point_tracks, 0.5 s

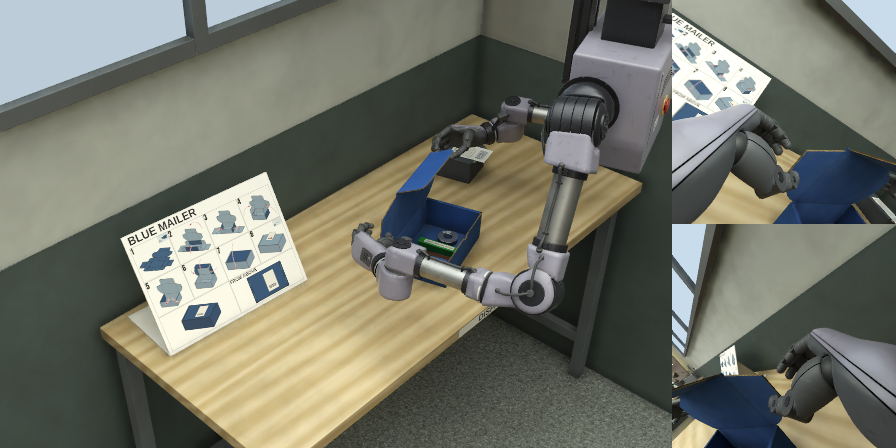R 303 -200 2466, -56 68 -48, -83 -43 36, 32, tips 15 23 124, 23 70 125, 5 71 126, -13 70 122, -33 72 109. L 104 22 2159, 32 -29 90, 91 34 -22, 32, tips 15 -23 124, 23 -70 125, 5 -70 125, -13 -71 122, -33 -71 109. Base. Camera 1451, -1 -82 -58
0: (465.2, 124.2, 2.523)
1: (452.2, 155.0, 2.457)
2: (435.9, 147.4, 2.475)
3: (0.015, 0.023, 0.124)
4: (0.023, 0.070, 0.125)
5: (0.005, 0.071, 0.126)
6: (-0.013, 0.070, 0.122)
7: (-0.033, 0.072, 0.109)
10: (363.1, 247.6, 2.051)
11: (387.5, 235.5, 2.154)
12: (367.8, 228.2, 2.165)
13: (0.015, -0.023, 0.124)
14: (0.023, -0.070, 0.125)
15: (0.005, -0.070, 0.125)
16: (-0.013, -0.071, 0.122)
17: (-0.033, -0.071, 0.109)
base: (0.000, 0.000, 0.000)

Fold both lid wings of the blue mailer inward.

0: (462.3, 126.6, 2.512)
1: (449.4, 157.5, 2.445)
2: (432.9, 150.2, 2.465)
4: (0.022, 0.070, 0.125)
5: (0.005, 0.071, 0.125)
7: (-0.033, 0.071, 0.109)
10: (365.6, 244.2, 2.062)
11: (389.5, 232.0, 2.165)
12: (369.6, 225.3, 2.176)
14: (0.023, -0.071, 0.125)
